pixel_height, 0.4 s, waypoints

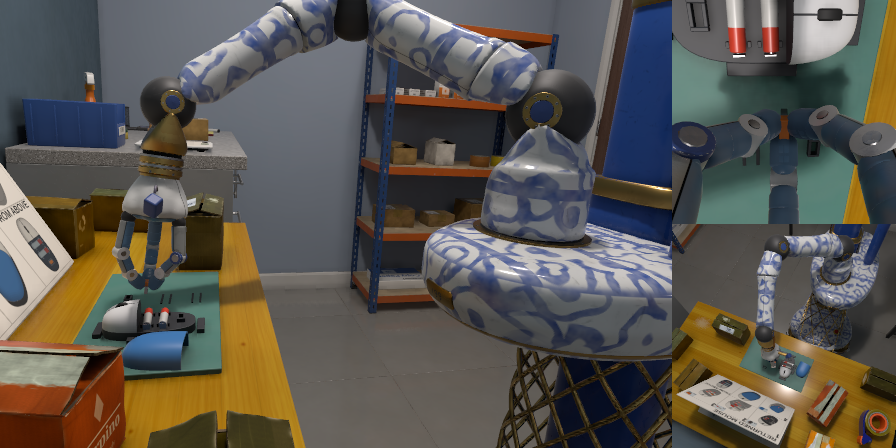R -257 256 655, -9 98 -15, -97 -5 23, 4, tips 0 -10 146, 9 5 146, -9 5 145. Base. Camera 312, 1 23 97, 100 -6 0

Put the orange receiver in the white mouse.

R182292056471493516496t500508496i490494494m508495495 B500500500
